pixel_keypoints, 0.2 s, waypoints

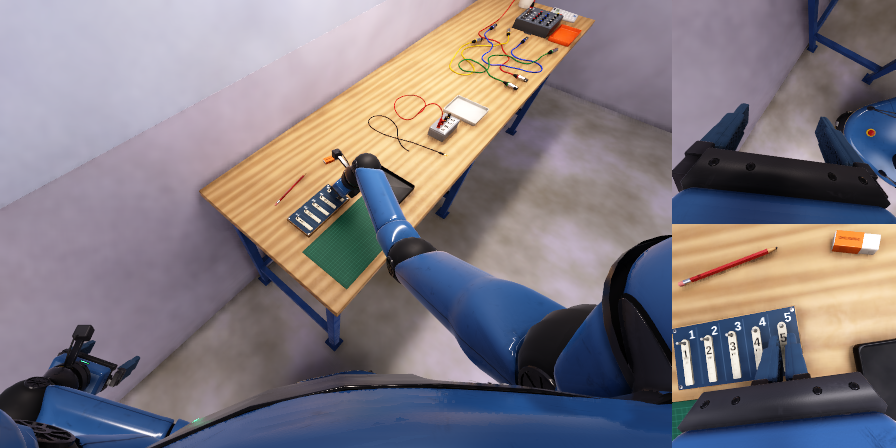R -1 -106 995, -37 21 91, 66 -63 41, 11. L -516 302 677, -16 9 98, 91 40 11, 94. Base. Head -11 57. Camera 806, 0 -54 -84

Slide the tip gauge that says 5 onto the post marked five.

R513433501494459497504446504 L238727501 B500500501 E503500
